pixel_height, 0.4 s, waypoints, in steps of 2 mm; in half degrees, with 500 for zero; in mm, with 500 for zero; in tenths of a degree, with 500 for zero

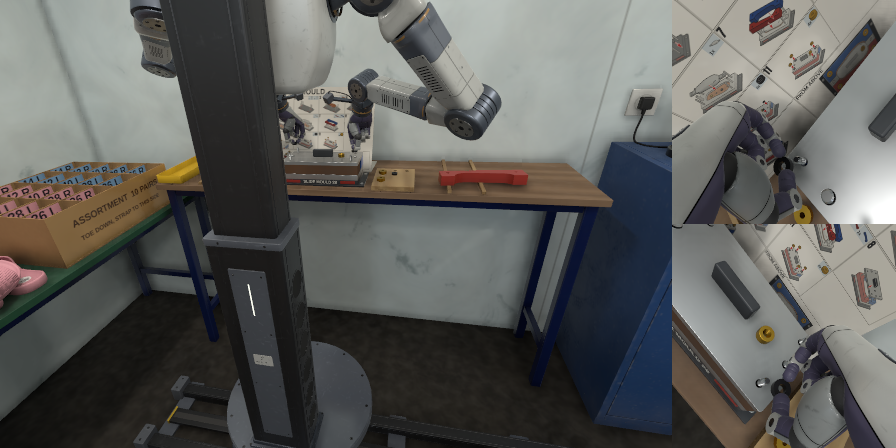R 50 302 1104, 2 99 -13, -13 13 98, 6, tips 18 32 106, 18 61 107, 7 45 63, -10 43 56, -21 42 51. L -163 302 1238, -7 99 -12, -51 -14 -85, 6, tips 18 -32 106, 18 -61 107, 6 -45 63, -10 -43 56, -21 -41 51. Base. Camera 1234, -2 45 89, 100 5 0

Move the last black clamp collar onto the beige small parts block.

R384152466500513500494t500504498i501496498m500500500r500499500l500500500 L271148461500486500494t500496498i501504498m500500500r500500500l500500500 B500500500
